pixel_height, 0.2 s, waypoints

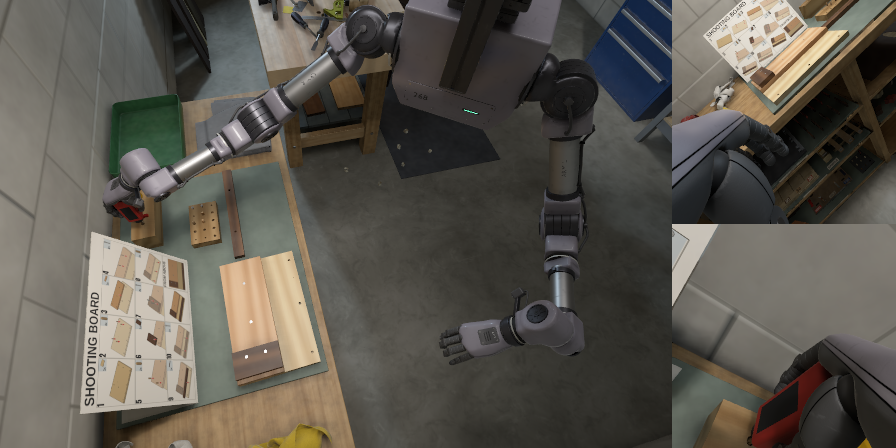R -578 941 567, -2 100 2, -100 -2 -7, 40, tips 5 20 122, 23 74 125, 5 78 126, -14 78 122, -33 70 110. L 344 948 209, 0 100 0, 100 0 8, 88, tips 15 5 124, 25 -98 126, 5 -98 125, -15 -99 122, -38 -94 107. Base. Camera 1109, 2 87 49, 100 -2 0

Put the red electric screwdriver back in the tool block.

R129210173500500500514t505490501i501508500m500507500r499509500l498510500 L463339161500500500501t501499500i500501500m500500500r500500500l499497499 B500500500
